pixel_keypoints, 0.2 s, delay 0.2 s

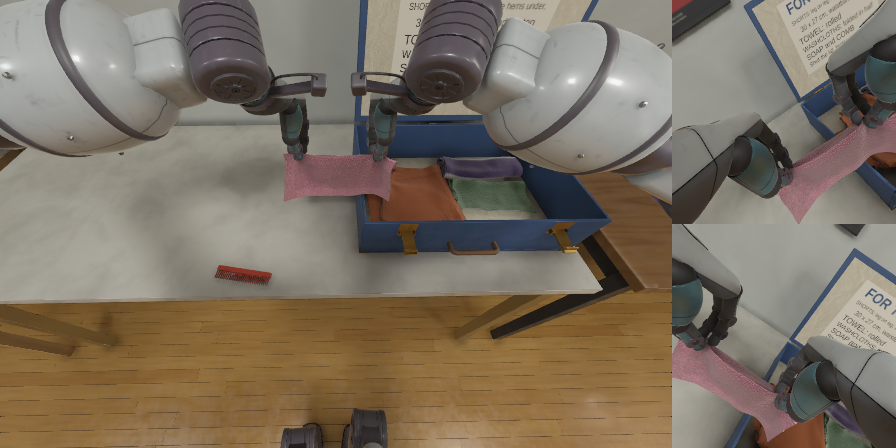R 89 -153 517, -4 59 80, -7 -81 59, 0, tips 23 49 152, 31 70 154, 7 67 153. L -81 -154 517, 4 58 81, -7 81 -58, 0, tips 24 -51 152, 31 -72 154, 6 -69 153. Base. Head 0 54. Camera 624, 0 -58 -81

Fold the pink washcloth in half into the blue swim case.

R553302499t501519493i499485494m500496498 L449302499t500482493i499516494m499503499 B501430500
